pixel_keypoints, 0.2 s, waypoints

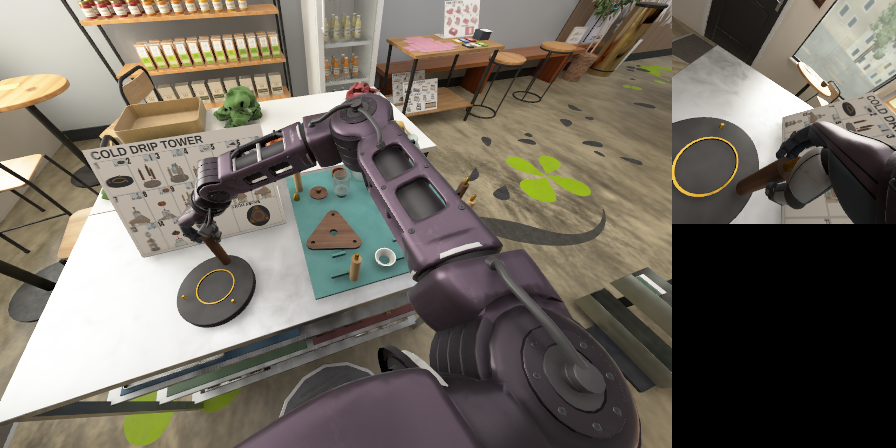R -303 33 532, 1 61 79, -99 -9 8, 29, tips 12 19 104, 20 60 105, 6 61 105, -8 33 51, -18 33 47. Base. Head -28 52. Camera 1396, 0 -62 -78

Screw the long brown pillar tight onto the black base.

R344467502384516511360522491t501499500i500501500m500500500r500501503l500500502
